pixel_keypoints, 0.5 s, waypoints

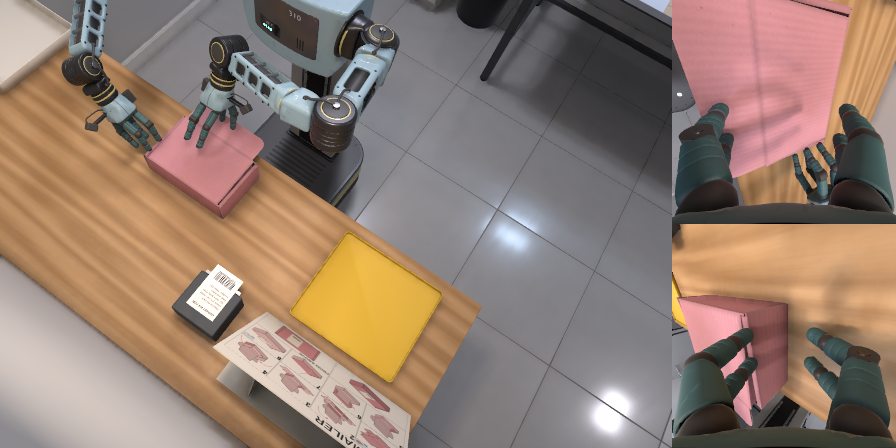R -502 -221 1293, 41 64 65, -72 -22 66, 54, tips 18 -39 131, 19 31 131, -19 31 131, -19 -39 130. L -315 -238 1245, -35 68 65, -46 48 -75, 112, tips 19 66 132, 19 -66 131, -19 -67 130, -19 66 131. Base. Camera 1215, 10 -38 -92

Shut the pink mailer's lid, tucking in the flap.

R280322503316378511306375499t500508500i500495499m500495499r500512500 L385299500t500500500i500500501m500501501 B500500500
